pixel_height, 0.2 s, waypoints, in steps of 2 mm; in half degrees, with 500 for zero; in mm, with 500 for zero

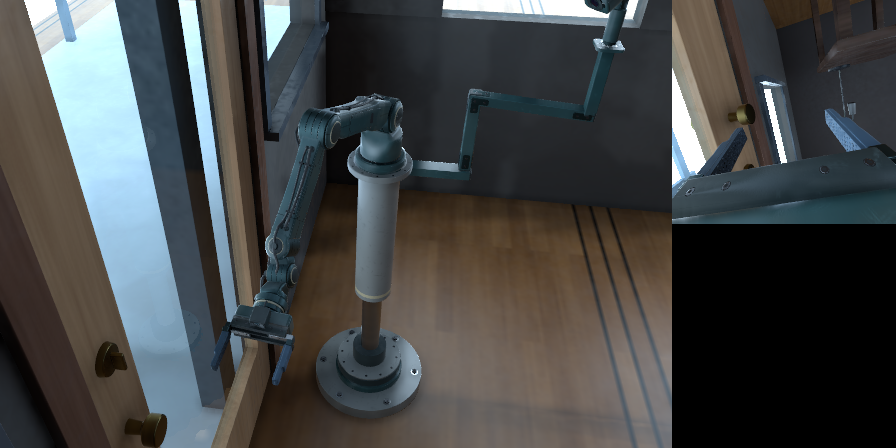R -163 919 733, -25 22 -94, 97 2 -26, 110. Camera 1819, 0 62 79, 100 0 0

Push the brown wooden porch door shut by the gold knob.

R247368451500500500500
